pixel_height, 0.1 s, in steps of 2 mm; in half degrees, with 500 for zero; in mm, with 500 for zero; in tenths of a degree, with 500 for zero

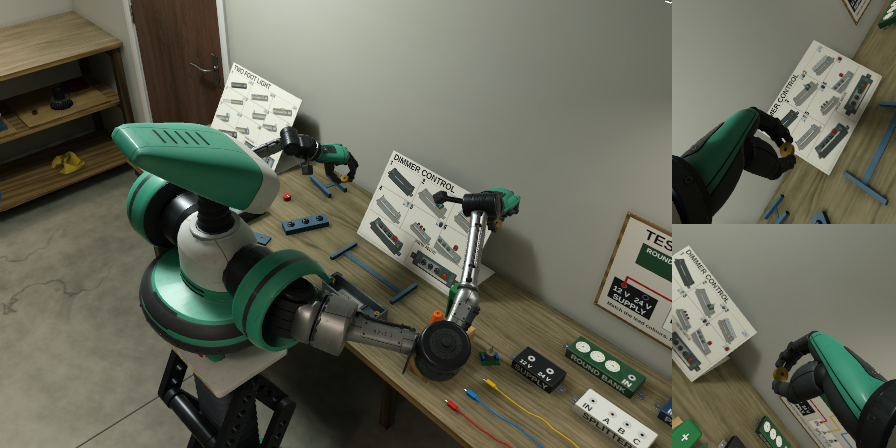R 396 945 1204, 27 94 22, 42 -32 85, 18, tips 15 29 125, 23 61 125, 6 63 125, -10 43 56, -22 42 51. L 41 1065 1556, 25 94 24, -94 30 -19, 17, tips 16 -30 124, 24 -61 125, 6 -63 125, -10 -43 56, -22 -42 51. Base. Camera 2232, 1 62 78, 100 -2 0

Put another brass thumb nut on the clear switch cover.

R494220644500500500484t501508498i500497499m500496499r500500501l500500500 L342177583500500500485t501487496i498507498m501505498r500500500l501501501 B499520500
